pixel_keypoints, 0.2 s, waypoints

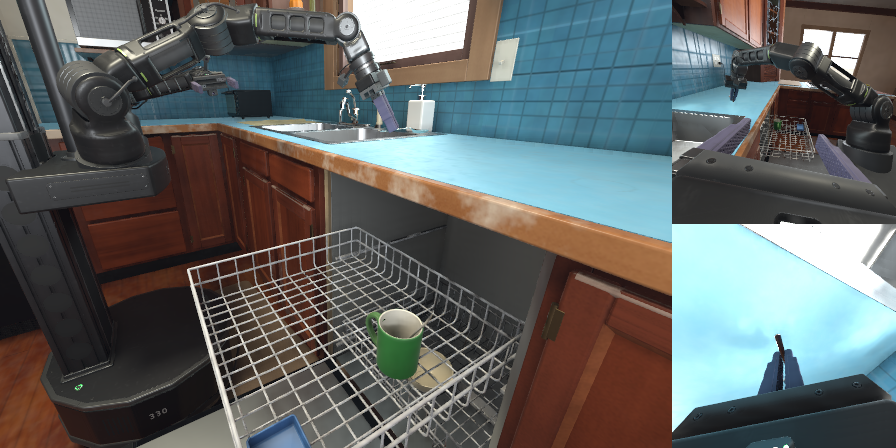R 155 -269 822, 49 83 27, 39 -49 78, 6. L -406 -472 1031, 54 47 -70, -84 33 -43, 110. Camera 1031, -1 -92 -38

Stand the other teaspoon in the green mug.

R532269436552337454555333443 L374287500363298500401291500
